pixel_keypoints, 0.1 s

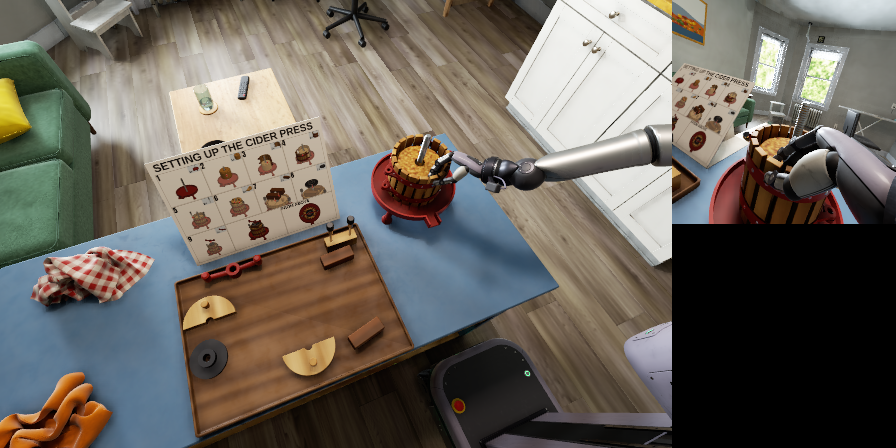R 247 -116 828, -67 43 61, -41 -89 18, 7, tips 14 27 104, 18 48 105, 4 45 105, -10 45 100. Base. Camera 850, 0 -49 -87

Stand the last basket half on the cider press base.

R640390501600439500594421502t500497500i500504500m500504500r500503500 B500500500
